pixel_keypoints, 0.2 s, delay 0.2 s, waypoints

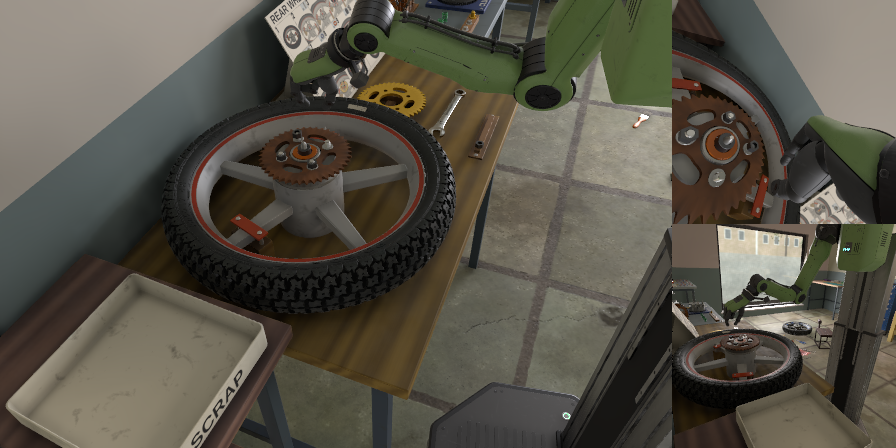R -38 -229 1038, 6 44 89, -97 -17 15, 12, tips 15 28 125, 15 66 125, 6 43 74, -10 40 66. Base. Camera 777, -6 -71 -70

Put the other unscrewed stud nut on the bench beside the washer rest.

R456261499474331497458329497t500499500i500500500m500500500r500500499 B500500500
